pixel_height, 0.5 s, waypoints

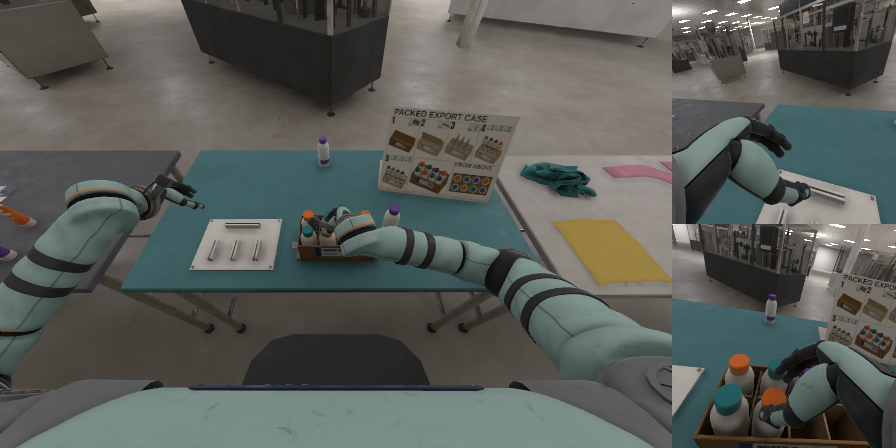R -22 496 360, -51 84 19, 37 1 93, 39, tips 12 13 105, 21 65 106, 5 65 106. L -348 408 377, 43 82 39, 67 0 -74, 44, tips 13 -11 105, 20 -67 105, 5 -68 105. Base. Head 0 53. Camera 650, 0 81 59, 100 0 0

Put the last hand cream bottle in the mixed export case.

R338196260501524501504t500499500i499502500m500503500 L194198242499501501501t500500500i500500500m500500500 B500500500
